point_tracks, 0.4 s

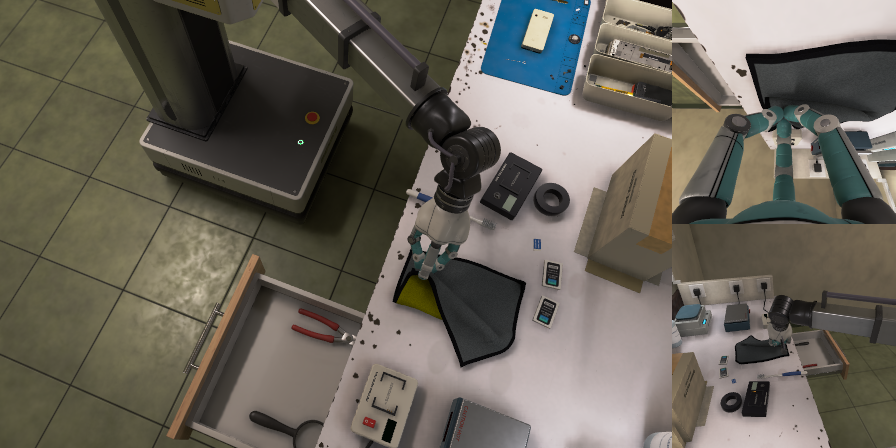R 162 81 974, -18 77 61, 66 56 -51, 2, tips 0 -9 147, 8 3 148, -8 5 148. Camera 1242, 0 -38 -93
0: (444.4, 215.8, 0.900)
1: (419.8, 263.6, 0.979)
2: (428.8, 270.9, 0.968)
3: (0.000, -0.009, 0.147)
4: (0.008, 0.003, 0.148)
5: (-0.008, 0.005, 0.148)

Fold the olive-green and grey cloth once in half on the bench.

0: (442.6, 216.5, 0.908)
1: (412.8, 251.8, 1.006)
2: (436.1, 272.2, 0.979)
3: (0.000, 0.020, 0.127)
4: (-0.027, -0.015, 0.116)
5: (0.029, -0.017, 0.115)
